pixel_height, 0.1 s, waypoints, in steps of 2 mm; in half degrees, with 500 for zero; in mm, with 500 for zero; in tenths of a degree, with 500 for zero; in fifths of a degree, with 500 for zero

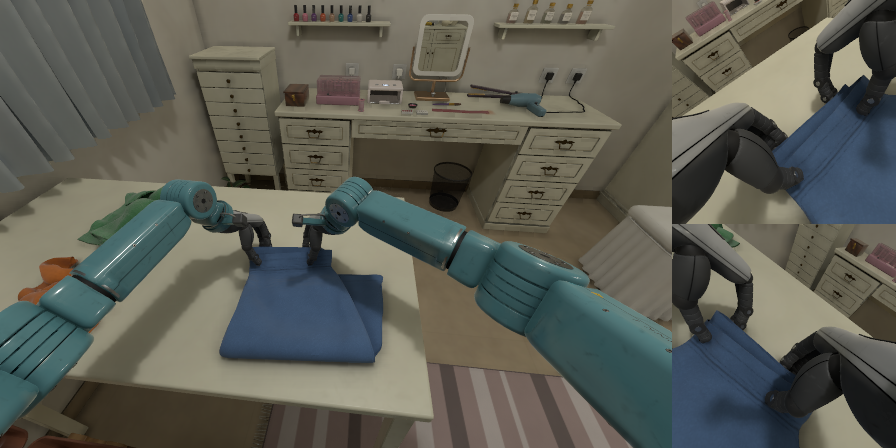R -63 488 451, -27 94 -22, -21 17 96, 23, tips 15 28 124, 21 67 125, 4 66 125. L -176 489 453, 22 95 -23, -23 -18 -96, 23, tips 15 -28 125, 21 -66 126, 4 -66 126. Base. Head -5 41. Camera 1306, 0 65 76, 100 0 0

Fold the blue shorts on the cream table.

R308253409501500500507t500497500i500503500m500503500 L261253408500500500507t500502500i500498500m500497500 B500500500 E500498
